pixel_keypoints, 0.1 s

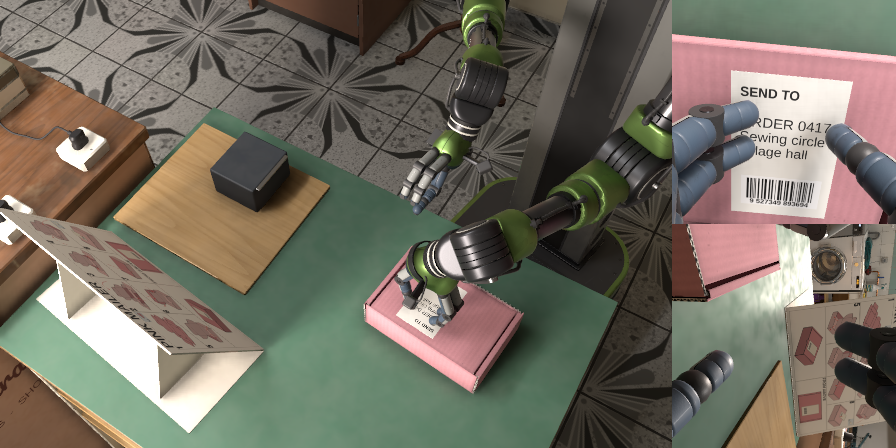R 144 -42 1269, -57 82 -6, -27 -26 -93, 59, tips 0 -39 145, 12 37 147, -12 37 146. L 155 142 1209, 1 62 79, -79 -48 39, 40, tips 0 34 148, 12 -23 147, -12 -24 147. Base. Camera 1989, -4 -55 -83

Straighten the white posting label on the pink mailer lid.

R593354504561444506552422502t500500500i500500500m500500500 L599559512580608508604631510t500491498i500500500m500501500 B500500500
